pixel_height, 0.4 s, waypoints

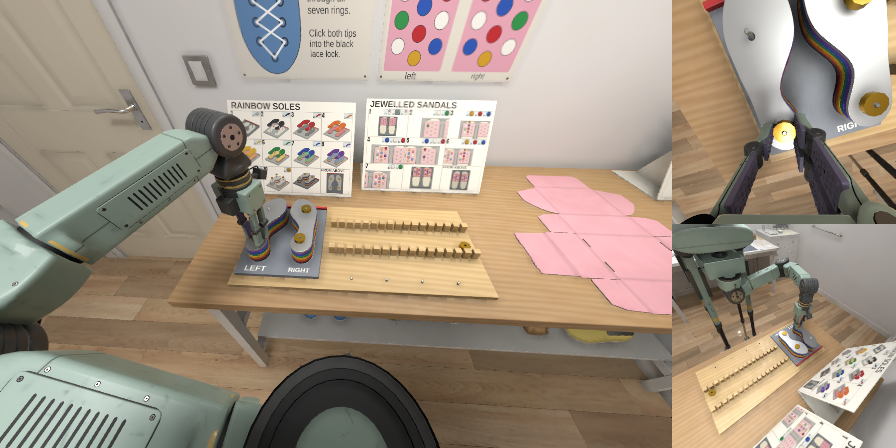R -198 402 370, 0 100 0, 93 0 -37, 25. Base. Head 3 45. Camera 495, 0 71 71, 100 0 0

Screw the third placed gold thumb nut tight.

R254232095500604500475 B500500500
